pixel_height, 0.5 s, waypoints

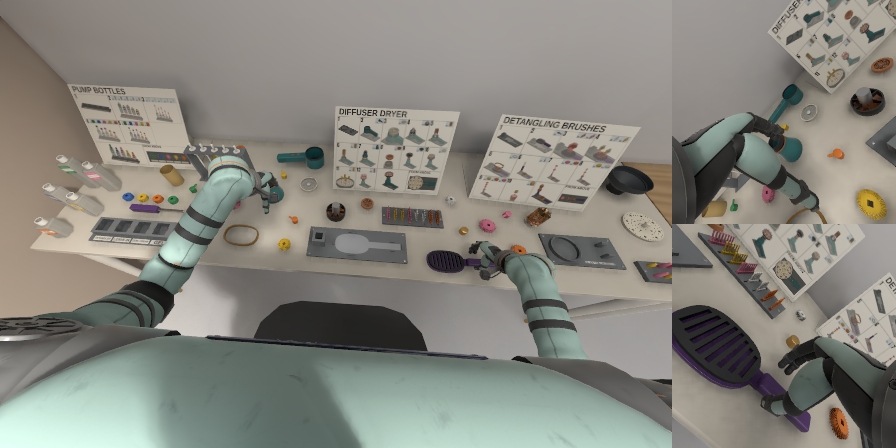R 451 687 272, 0 100 0, 6 0 100, 41, tips 13 12 104, 18 67 105, 3 66 105. L -190 517 398, 0 100 -1, -8 -1 -100, 81, tips 13 10 103, 18 -89 104, 3 -89 105. Base. Camera 722, 0 86 51, 100 0 0

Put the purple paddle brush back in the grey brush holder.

R471261015t500500500i500500500m500500500 B500500500
